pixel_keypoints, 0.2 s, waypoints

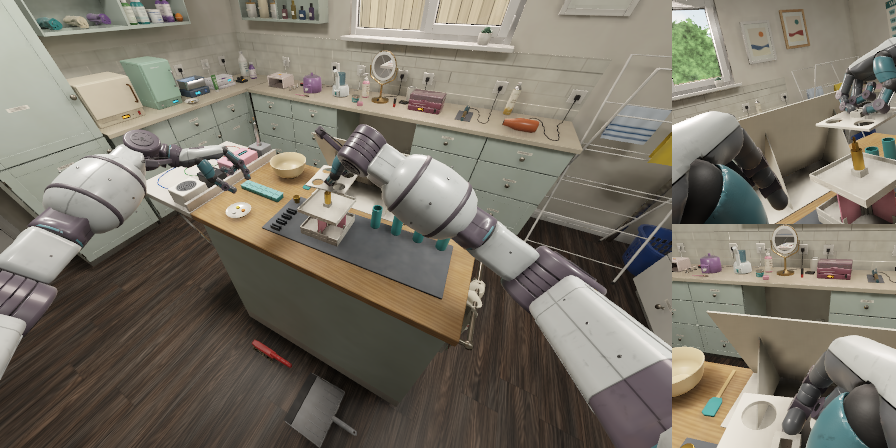R -7 -145 767, -46 43 78, 48 -62 62, 9, tips 24 36 133, 26 75 136, 9 56 78. L -312 -137 787, 56 63 53, -68 72 -15, 23, tips 22 -28 154, 22 -88 155, 9 -54 92. Base. Head 0 43. Camera 649, 0 -73 -68

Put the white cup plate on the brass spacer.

R509401540489438540493433532t501507498i501493497m500500500 L371391500396444499408427501t500500500i500500500m500500501 B500500500
